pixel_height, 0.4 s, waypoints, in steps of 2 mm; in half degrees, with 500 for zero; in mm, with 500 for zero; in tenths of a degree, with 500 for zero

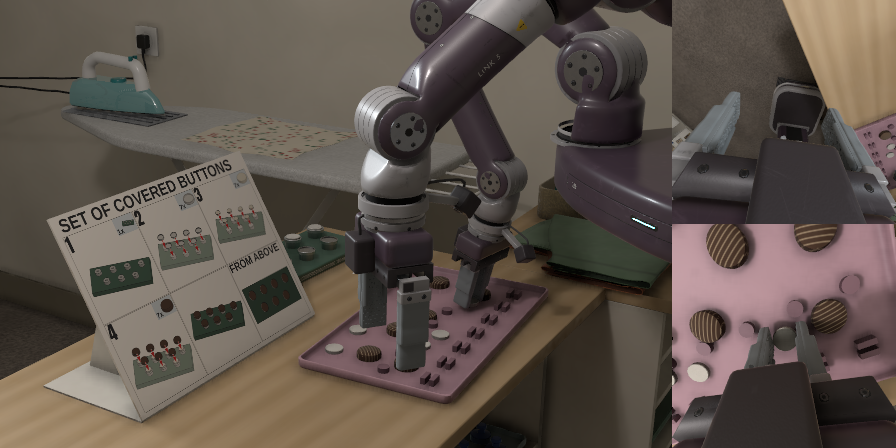R 225 695 1634, -17 97 15, 67 0 74, 28. L 57 464 986, 0 100 0, -33 0 95, 94. Base. Camera 1503, 0 33 94, 100 0 0

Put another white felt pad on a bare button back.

R449258433500499501498 L390334520500500500500 B500500500
